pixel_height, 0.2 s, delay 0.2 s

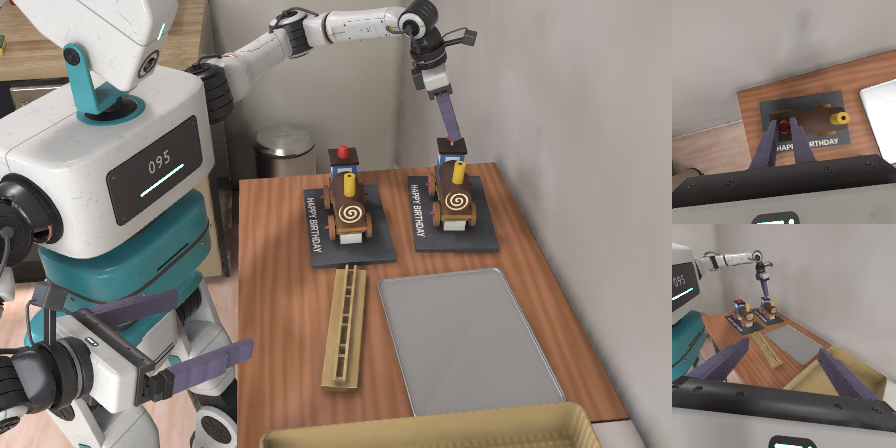R -169 609 610, 63 35 69, 75 -4 -66, 128. L 235 752 1317, 34 94 0, -1 0 -100, 22. Base. Camera 929, -1 60 80, 100 2 0

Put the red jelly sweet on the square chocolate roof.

R202324319 L452135164500500500499 B500500500
